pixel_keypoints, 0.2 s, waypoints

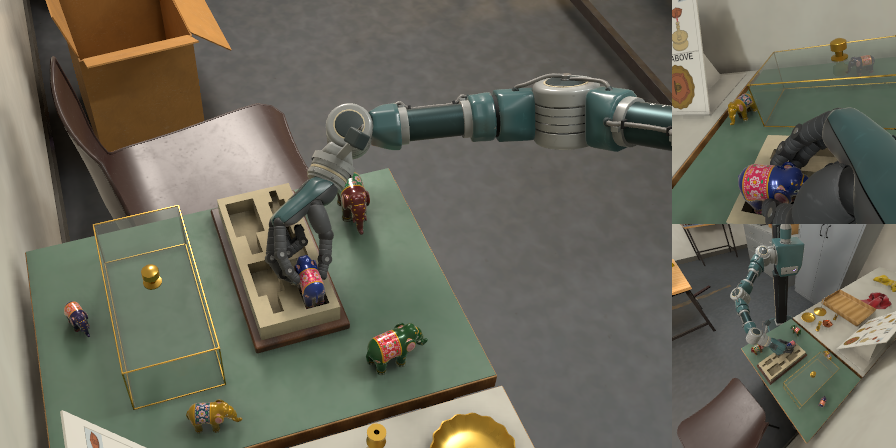R -41 70 1299, 18 98 -5, -96 17 -24, 24, tips 15 27 124, 23 66 125, 6 67 125, -10 42 56, -22 42 51. Base. Camera 1079, 0 -67 -74

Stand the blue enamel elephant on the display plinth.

R456451503480570502461576505t501512497i500494498m500495499r500500500l501499501 B500500500
